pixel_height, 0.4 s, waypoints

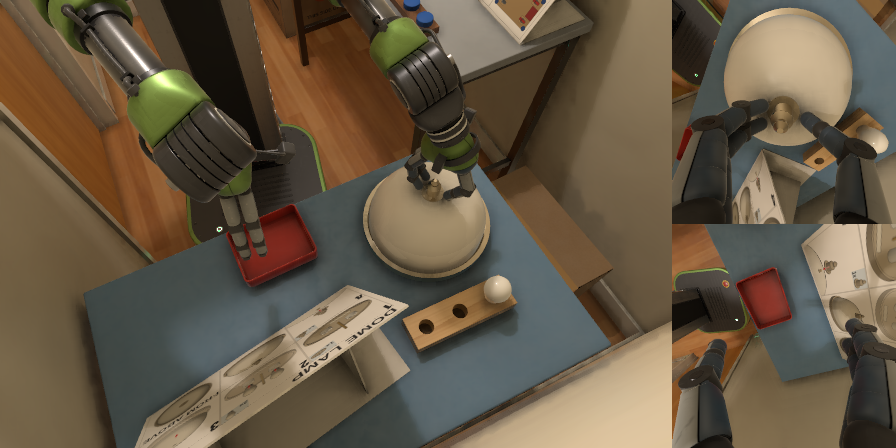R -161 597 346, 0 100 0, 20 0 -98, 126, tips 0 -75 146, 12 74 147, -12 74 147. L 139 722 446, -6 100 4, 82 7 -57, 35, tips 0 27 145, 12 -25 147, -12 -26 147. Base. Camera 868, -5 89 46, 100 5 0

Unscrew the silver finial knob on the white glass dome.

L434185147500500500476t500488500i500512500m500512500 B500500500
